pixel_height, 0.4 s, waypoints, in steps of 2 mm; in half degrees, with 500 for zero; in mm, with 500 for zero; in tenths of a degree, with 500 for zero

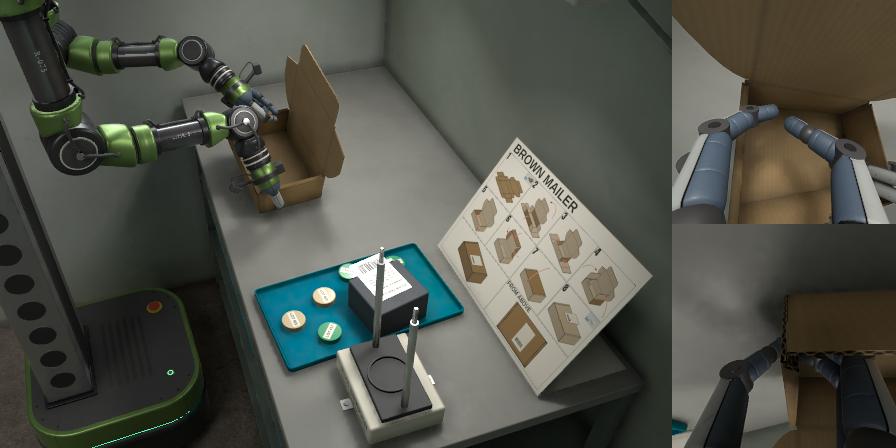R -135 989 1210, 20 94 28, -42 -17 89, 4, tips 0 -3 146, 12 18 143, -12 17 142. L -156 868 1399, 67 72 18, 32 -6 -95, 27, tips 0 9 140, 12 -14 143, -12 -57 147. Base. Camera 1814, 0 66 75, 100 0 0

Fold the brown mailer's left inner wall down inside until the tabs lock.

R278202413500500500496t500529479i500490497m500495500 L286132469464494516492t500493497i500508497m500550493 B500500500
